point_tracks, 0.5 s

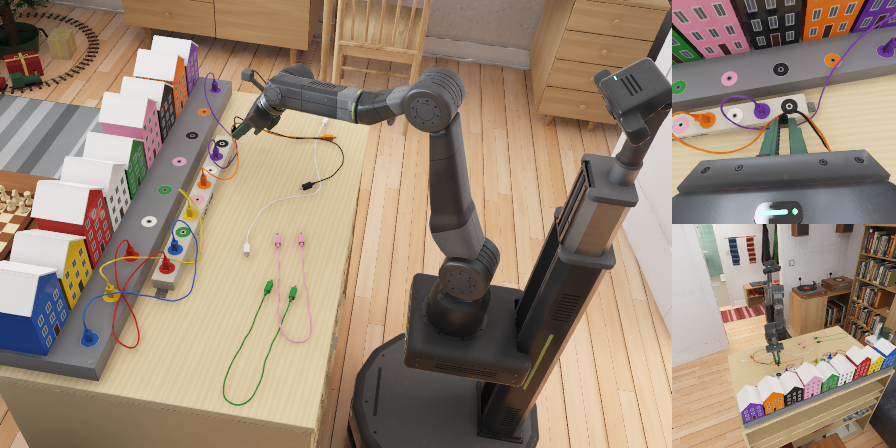R -244 -232 1649, -67 42 62, 23 -67 71, 12. Base. Camera 1962, 7 -71 -70
0: (266.8, 105.5, 1.575)
1: (236.0, 134.5, 1.638)
2: (240.2, 127.3, 1.660)
base: (0.000, 0.000, 0.000)

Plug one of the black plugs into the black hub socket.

0: (254.1, 105.8, 1.609)
1: (223.9, 133.8, 1.670)
2: (226.0, 129.2, 1.684)
